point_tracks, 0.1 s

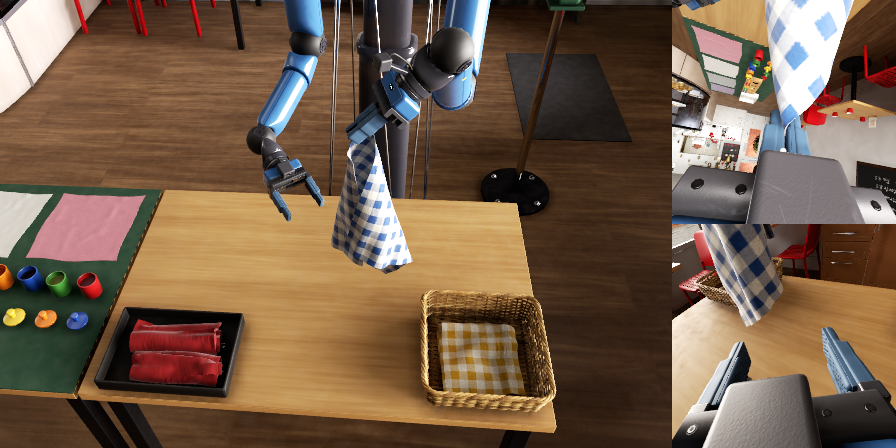R -78 -41 1421, 51 78 -36, -85 40 -34, 80. L 37 -168 1083, -72 57 40, 17 70 -69, 6. Base. Camera 1156, -3 -70 -72
0: (279.2, 169.3, 1.464)
1: (320.4, 198.4, 1.438)
2: (284.6, 214.2, 1.404)
10: (404.6, 89.5, 1.035)
11: (356.2, 136.5, 1.074)
12: (353.5, 128.2, 1.092)
base: (0.000, 0.000, 0.000)

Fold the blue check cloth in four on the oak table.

10: (404.6, 89.5, 1.035)
11: (356.2, 136.4, 1.074)
12: (353.5, 128.1, 1.092)
